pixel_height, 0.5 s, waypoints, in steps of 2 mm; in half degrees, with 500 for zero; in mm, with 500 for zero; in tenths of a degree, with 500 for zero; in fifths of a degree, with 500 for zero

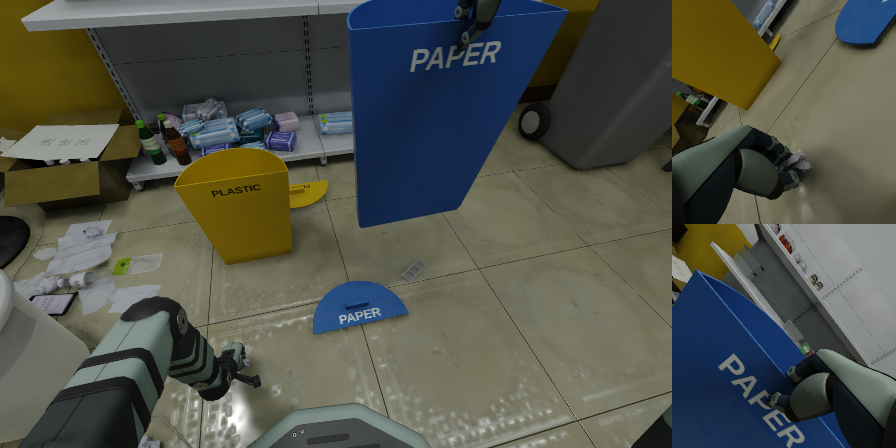R 175 130 470, -10 93 34, -26 -36 90, 0, tips 12 29 104, 18 40 105, 5 40 102, -10 40 102. L -277 903 267, 0 100 -1, 17 0 -99, 7, tips 13 -29 104, 18 -50 105, 3 -48 105, -11 -45 103. Base. Head -6 48. Camera 946, 0 74 67, 100 0 0

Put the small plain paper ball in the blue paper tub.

R460035409501500500500t505536480i497483491m499495497r501495497 L231340080505503501499t499500500i499500500m500500500r500500500 B500500500 E499500
